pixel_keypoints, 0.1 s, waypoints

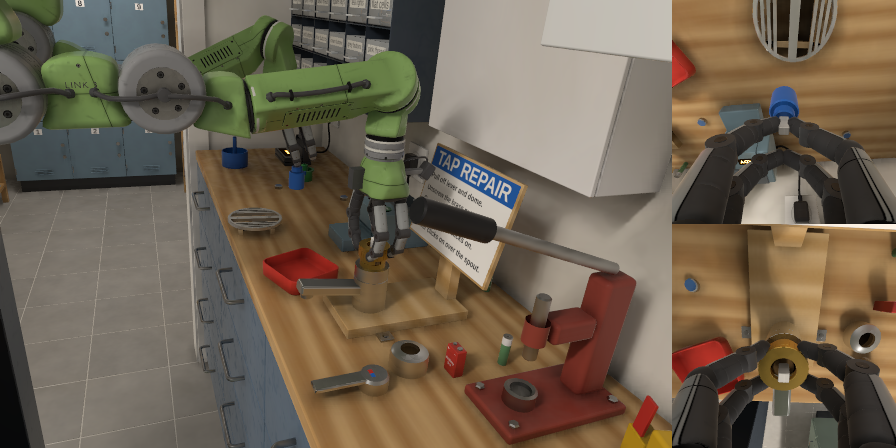R 62 36 826, -6 92 39, 40 38 -83, 25, tips 20 -20 145, 18 21 145, -18 22 146, -18 -22 146. L -71 -147 1136, 23 87 44, -22 -39 89, 4, tips 18 9 146, 18 -10 147, -18 -5 145, -18 5 145. Base. Camera 477, 6 -92 -39

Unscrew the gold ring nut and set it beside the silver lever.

R544427501532528493542540509t498526487i502461478m502460478r502541478 L454320500467397497468400503t500477488i500531482m500525483r500475483 B500500500
